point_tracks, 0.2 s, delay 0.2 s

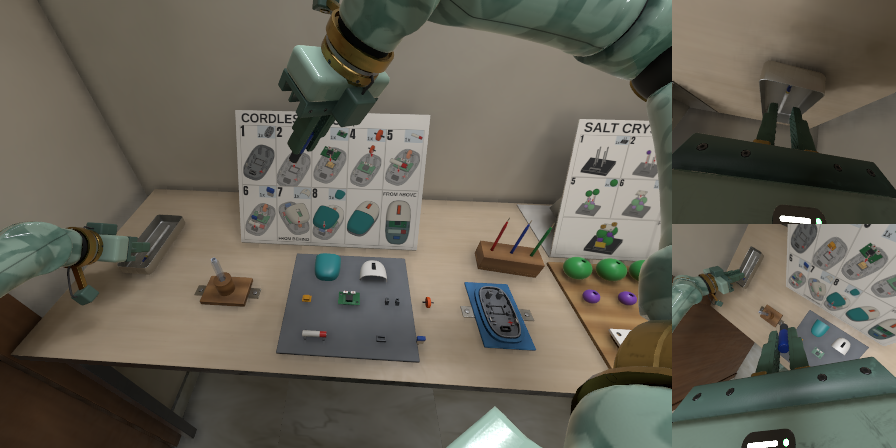R -44 -111 387, -47 45 76, 71 -32 62, 13. L -435 50 633, 6 7 100, -100 -6 7, 18. Base. Head -30 43. Camera 1315, 0 -73 -69
0: (347.2, 62.4, 0.295)
1: (292.5, 142.3, 0.376)
2: (311.8, 138.9, 0.397)
10: (86.5, 246.4, 0.514)
11: (128.6, 245.2, 0.634)
12: (145.2, 246.4, 0.632)
base: (0.000, 0.000, 0.000)
head: (-0.519, 0.754)

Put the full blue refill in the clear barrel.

0: (347.4, 62.3, 0.295)
1: (296.5, 141.6, 0.380)
2: (308.4, 139.5, 0.393)
10: (63.6, 222.7, 0.451)
11: (117.2, 224.0, 0.572)
12: (133.7, 230.9, 0.568)
head: (-0.517, 0.754)
